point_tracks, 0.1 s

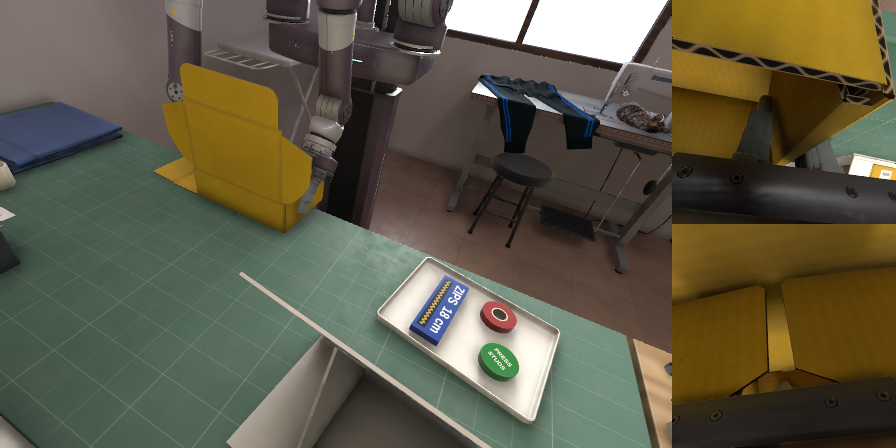R -241 -105 821, 40 85 35, 44 -51 73, 69. L -88 -40 737, -37 92 9, 88 38 -28, 25. Base. Camera 1233, 12 -78 -62
0: (209.6, 133.3, 0.779)
1: (223.4, 187.7, 0.788)
2: (247.5, 172.2, 0.854)
10: (315.0, 152.9, 0.727)
11: (303.4, 208.4, 0.731)
12: (286.1, 200.9, 0.744)
base: (0.000, 0.000, 0.000)

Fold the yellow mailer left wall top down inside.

0: (210.4, 136.1, 0.786)
1: (224.6, 189.9, 0.794)
2: (248.5, 174.1, 0.861)
10: (314.8, 153.5, 0.728)
11: (299.4, 207.2, 0.734)
12: (291.6, 204.0, 0.739)
